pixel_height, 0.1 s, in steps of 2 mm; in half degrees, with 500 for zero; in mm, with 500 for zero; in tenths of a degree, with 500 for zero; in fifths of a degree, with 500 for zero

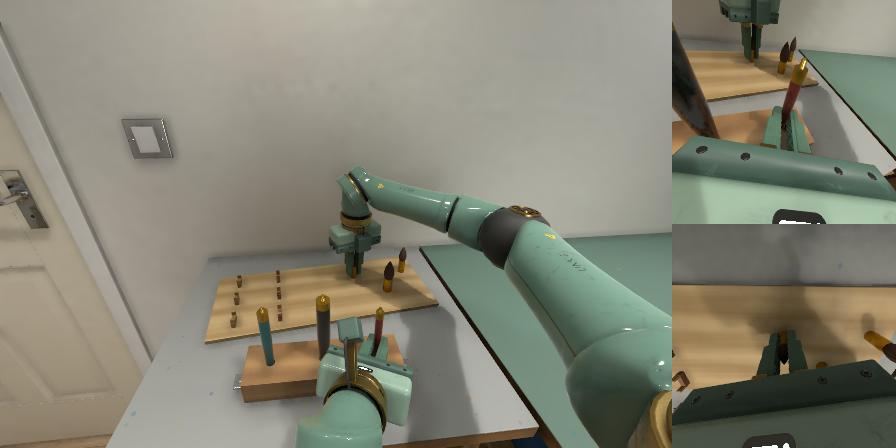R 43 402 544, -1 100 1, 90 0 44, 11. L 65 370 303, 31 36 88, 94 0 -33, 9. Base. Head -38 27. Camera 1255, 0 46 89, 100 0 0

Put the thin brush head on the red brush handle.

R353267430500497500489 L376343442500500500491 B500500500 E500500
